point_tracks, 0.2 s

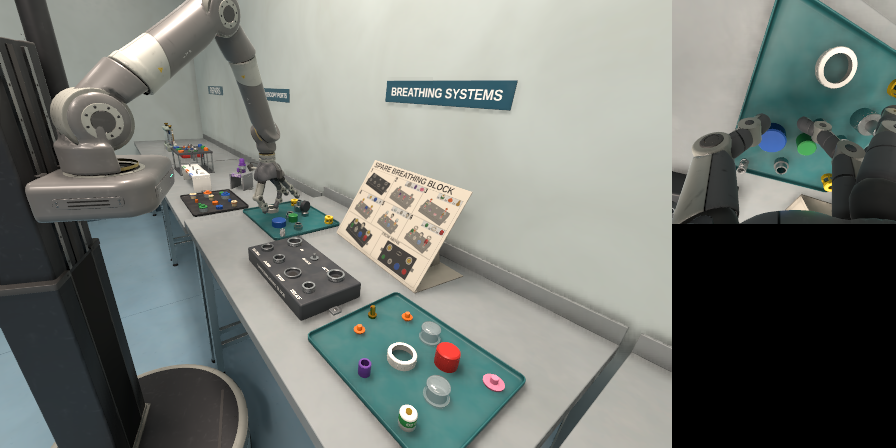R -256 -73 1222, -2 91 42, 56 -33 76, 36, tips 0 -31 176, 30 124 158, 0 28 178, -30 124 158. Base. Camera 487, 4 -92 -39
0: (267.6, 174.4, 1.172)
1: (264.6, 206.3, 1.201)
2: (274.8, 202.2, 1.243)
3: (0.000, -0.031, 0.176)
4: (0.030, 0.124, 0.158)
5: (0.000, 0.028, 0.178)
6: (-0.030, 0.124, 0.158)
base: (0.000, 0.000, 0.000)

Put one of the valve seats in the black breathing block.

0: (274.1, 170.9, 1.180)
1: (271.1, 202.8, 1.208)
2: (280.6, 198.7, 1.252)
3: (0.000, -0.030, 0.176)
4: (0.030, 0.125, 0.157)
5: (0.000, 0.029, 0.178)
6: (-0.030, 0.125, 0.157)
